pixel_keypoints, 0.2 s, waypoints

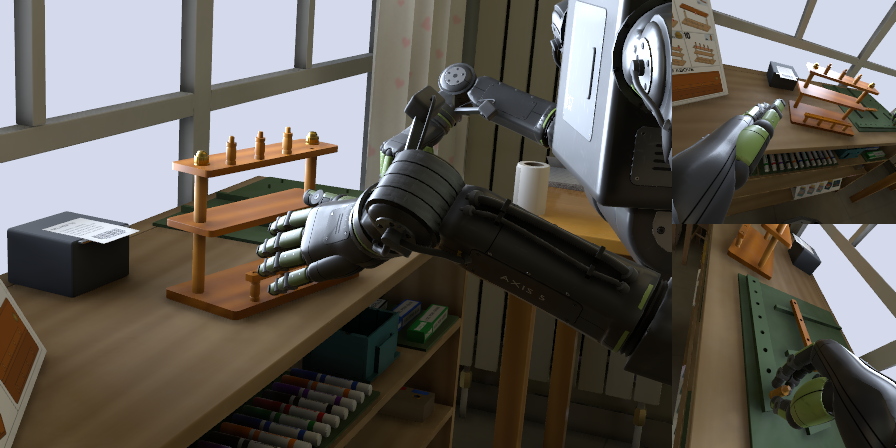R 118 -43 1864, -11 97 22, -83 3 -56, 7, tips 15 36 124, 24 58 125, 6 57 125, -10 40 66, -21 39 59. L 32 33 1090, 31 39 87, 93 8 -37, 30, tips 56 -104 74, 27 -144 96, 4 -153 102, -18 -145 97, -40 -123 85. Base. Camera 469, 6 -96 -26

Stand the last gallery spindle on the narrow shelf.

R576358500571461499563461501t500509498i499495499m500499499r500500497l501500497 L493477500t500500501i500499499m500500500r500499500l500500499 B500500500
